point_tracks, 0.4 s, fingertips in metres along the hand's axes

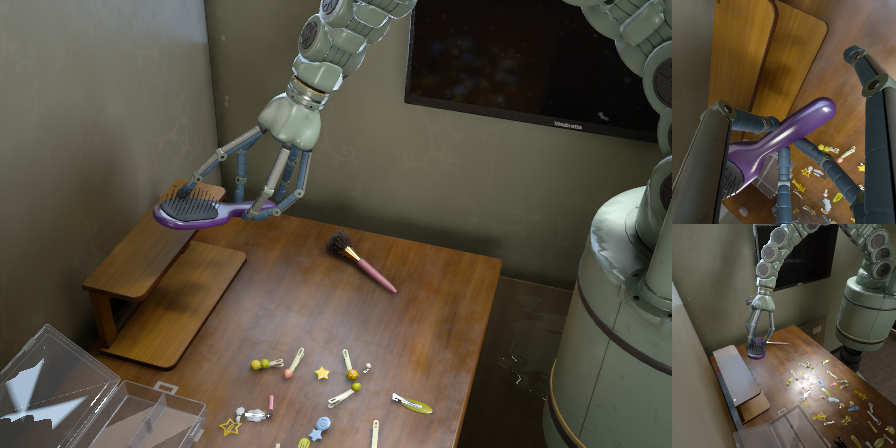R -139 -24 1192, -47 80 38, 63 61 -49, 23, tips 0 -19 191, 102 -33 189, 10 14 190, -10 13 191, -104 -34 188. Camera 1644, 1 -80 -60
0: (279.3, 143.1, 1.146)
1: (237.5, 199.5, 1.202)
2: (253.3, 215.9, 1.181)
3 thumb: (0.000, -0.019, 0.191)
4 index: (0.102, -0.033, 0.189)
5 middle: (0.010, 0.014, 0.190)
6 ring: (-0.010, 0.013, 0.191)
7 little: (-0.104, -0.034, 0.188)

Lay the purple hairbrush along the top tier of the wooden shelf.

0: (243.1, 133.4, 1.152)
1: (206.7, 190.8, 1.210)
2: (219.9, 201.1, 1.204)
3 thumb: (0.000, 0.011, 0.177)
4 index: (0.103, -0.034, 0.189)
5 middle: (0.000, -0.006, 0.181)
6 ring: (-0.002, -0.012, 0.180)
7 little: (-0.103, -0.034, 0.189)
